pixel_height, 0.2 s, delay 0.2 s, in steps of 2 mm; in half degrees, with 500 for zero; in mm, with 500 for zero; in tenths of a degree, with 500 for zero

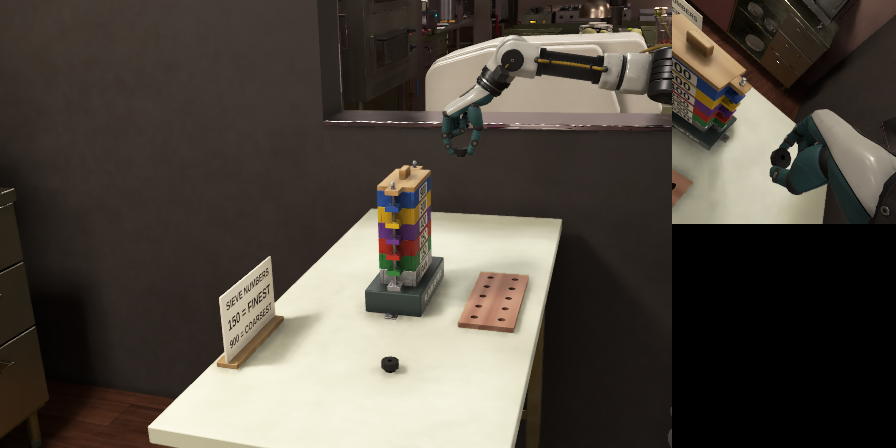R 253 354 1596, 0 100 0, -97 0 25, 13, tips 15 28 124, 15 66 126, 6 45 62, -10 42 56, -22 42 51. Base. Camera 1375, -1 31 95, 100 5 0

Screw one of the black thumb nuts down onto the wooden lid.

R437137528500464500487t501516496i502485496m500500500r500500500l500500500 B500500500
